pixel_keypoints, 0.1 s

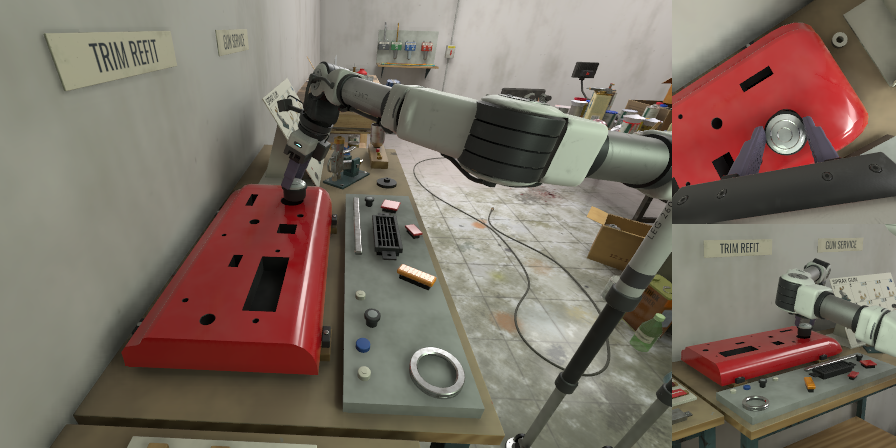R -97 -104 756, -40 72 57, 34 -46 82, 49. Base. Camera 1275, 3 -86 -51

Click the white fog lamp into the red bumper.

R473362502449439508461424497
